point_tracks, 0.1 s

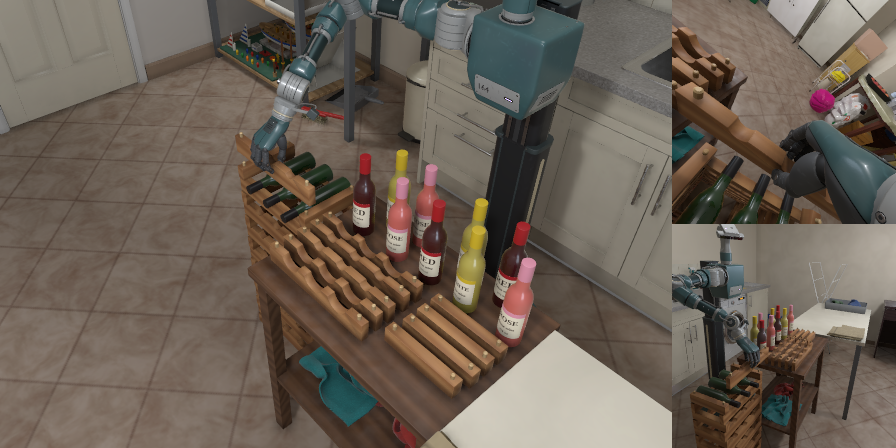R -170 -164 1735, 6 72 70, -74 49 -45, 17, tips 16 33 124, 23 65 125, 4 65 124, -12 72 122, -28 73 109. Base. Camera 1146, -1 -74 -67
0: (268.5, 129.0, 1.651)
1: (279.2, 161.4, 1.743)
2: (268.8, 167.3, 1.727)
3: (0.016, 0.033, 0.124)
4: (0.023, 0.065, 0.125)
5: (0.004, 0.065, 0.124)
6: (-0.012, 0.072, 0.122)
7: (-0.028, 0.073, 0.109)
base: (0.000, 0.000, 0.000)

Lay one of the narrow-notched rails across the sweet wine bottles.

0: (267.6, 130.9, 1.694)
1: (275.9, 163.5, 1.783)
2: (269.9, 167.0, 1.773)
3: (0.018, 0.052, 0.117)
4: (0.022, 0.055, 0.122)
5: (0.005, 0.055, 0.121)
7: (-0.027, 0.073, 0.109)
